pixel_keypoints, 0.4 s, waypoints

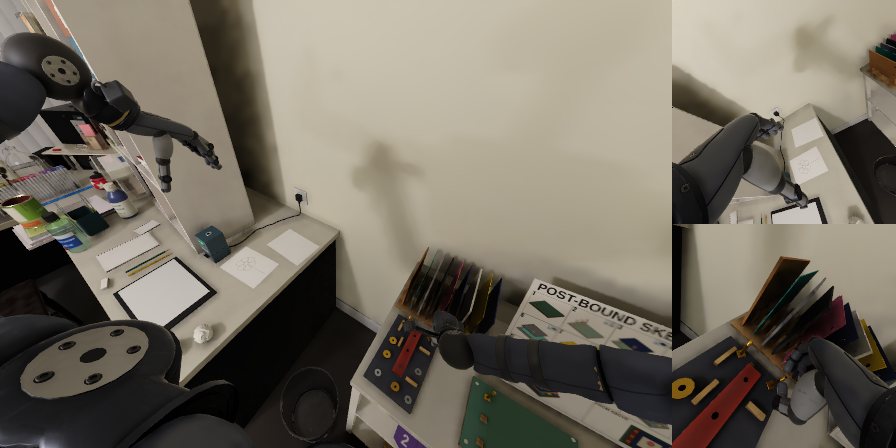R 298 336 685, 4 72 70, 43 -64 63, 7, tips 17 31 106, 18 63 108, 7 43 74, -9 40 66, -22 39 60. L -308 -106 481, 0 77 64, -48 56 -67, 96, tips 15 12 123, 21 -106 124, 4 -106 125, -13 -107 122, -28 -104 102. Base. Camera 738, 0 -77 -64

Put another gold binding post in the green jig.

R606639506595667510595659501t500502500i500498500m500500500l500500500 L330335500
